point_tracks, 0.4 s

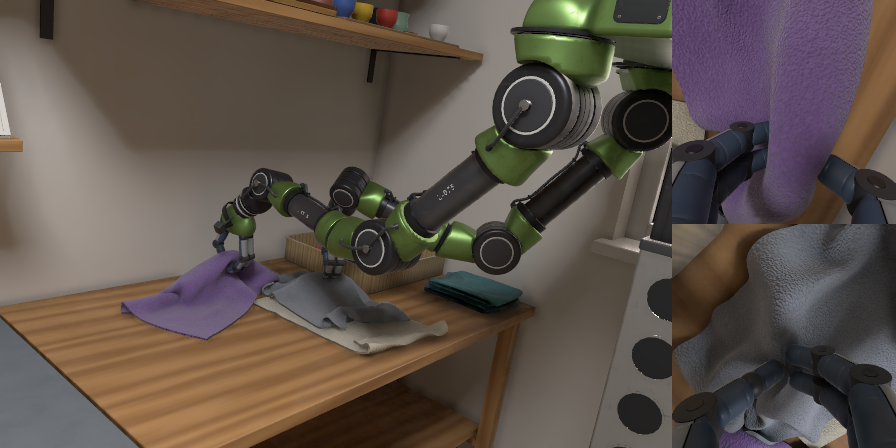R -18 116 1472, -13 96 23, 27 26 -93, 2, tips 0 -9 143, 12 10 145, -12 10 145. L -251 98 1430, -23 92 32, -83 -36 43, 6, tips 0 11 143, 12 -12 144, -12 -12 144. Base. Camera 533, 13 -96 -23
0: (334.3, 223.3, 1.444)
1: (326.6, 269.4, 1.482)
2: (328.9, 272.4, 1.462)
3: (0.000, -0.009, 0.143)
4: (0.012, 0.010, 0.145)
5: (-0.012, 0.010, 0.145)
10: (237.8, 217.6, 1.391)
11: (224.7, 262.4, 1.435)
12: (232.9, 266.6, 1.424)
13: (0.000, 0.011, 0.143)
14: (0.012, -0.012, 0.144)
15: (-0.012, -0.012, 0.144)
base: (0.000, 0.000, 0.000)

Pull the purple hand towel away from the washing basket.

0: (340.2, 222.4, 1.446)
1: (332.5, 268.5, 1.483)
2: (334.7, 271.2, 1.464)
3: (0.000, 0.010, 0.133)
4: (0.012, -0.005, 0.138)
5: (-0.012, -0.005, 0.138)
10: (230.6, 215.2, 1.385)
11: (218.5, 260.6, 1.428)
12: (224.8, 263.9, 1.420)
13: (0.000, -0.008, 0.133)
14: (0.012, 0.003, 0.138)
15: (-0.012, 0.003, 0.138)
